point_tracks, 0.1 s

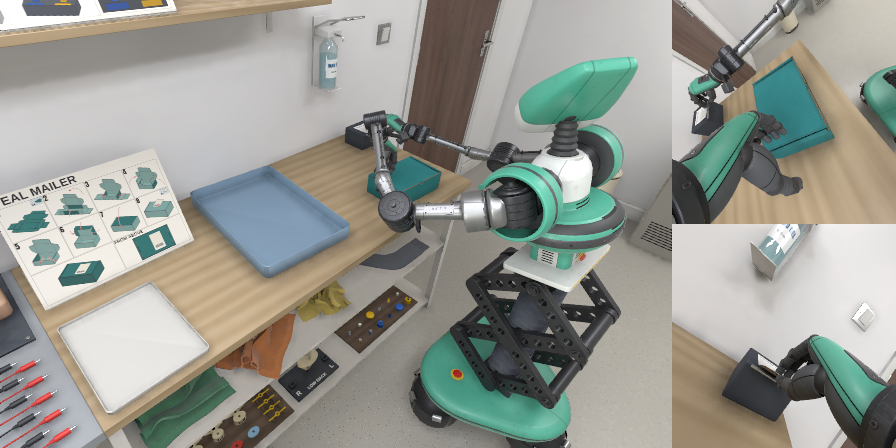R 182 -408 1817, -55 19 81, -44 -89 -9, 0, tips 15 44 123, 21 56 125, 4 56 124, -12 53 122, -27 54 109. L 166 -180 1460, -16 86 48, -60 30 -74, 72, tips 15 -3 124, 21 -90 126, 4 -90 125, -13 -91 121, -28 -92 108. Base. Camera 1643, 5 -79 -61
0: (395.3, 118.5, 1.719)
1: (377.9, 131.5, 1.818)
2: (375.9, 127.3, 1.816)
3: (0.015, 0.044, 0.123)
4: (0.021, 0.056, 0.125)
5: (0.004, 0.056, 0.124)
6: (-0.012, 0.053, 0.122)
7: (-0.027, 0.054, 0.109)
10: (390.1, 138.7, 1.403)
11: (375.5, 174.4, 1.426)
12: (389.2, 169.1, 1.494)
13: (0.015, -0.003, 0.124)
14: (0.021, -0.090, 0.126)
15: (0.004, -0.090, 0.125)
16: (-0.013, -0.091, 0.121)
17: (-0.028, -0.092, 0.108)
base: (0.000, 0.000, 0.000)

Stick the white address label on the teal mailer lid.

0: (397.9, 113.4, 1.701)
1: (380.1, 126.8, 1.799)
2: (378.1, 122.6, 1.797)
3: (0.016, 0.051, 0.120)
4: (0.020, 0.050, 0.123)
5: (0.005, 0.054, 0.124)
6: (-0.012, 0.049, 0.120)
7: (-0.027, 0.055, 0.109)
10: (390.5, 138.6, 1.402)
11: (375.9, 174.3, 1.425)
12: (389.5, 168.9, 1.493)
15: (0.004, -0.091, 0.126)
